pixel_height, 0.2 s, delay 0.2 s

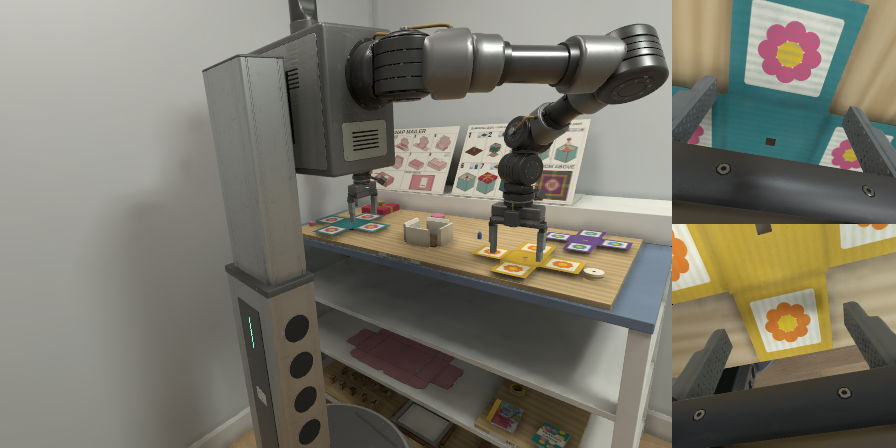R 422 350 871, 0 100 -1, 72 0 -70, 98. L 77 348 1350, 0 100 0, -71 0 -70, 110. Base. Camera 416, -2 27 96, 100 8 0

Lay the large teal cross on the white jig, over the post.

R515251066 L363214066500498500500 B500500500
